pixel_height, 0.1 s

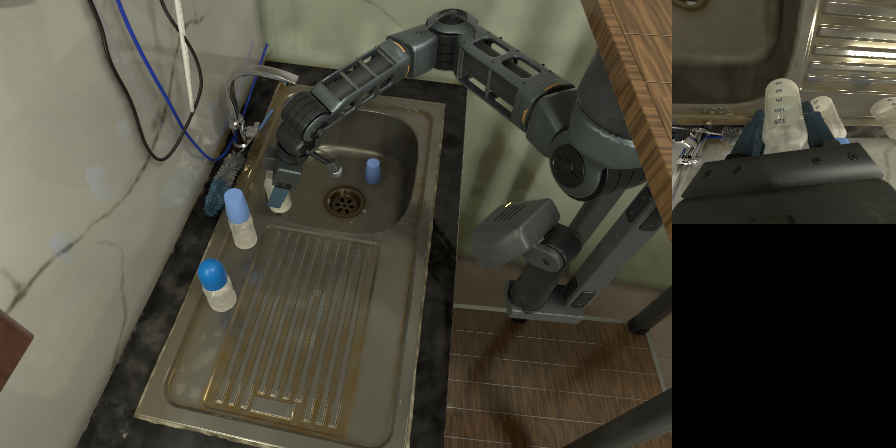R -133 785 661, -34 94 0, 4 2 -100, 51. Camera 868, 0 81 59, 100 0 0

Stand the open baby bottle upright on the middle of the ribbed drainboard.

R282208085499480498495
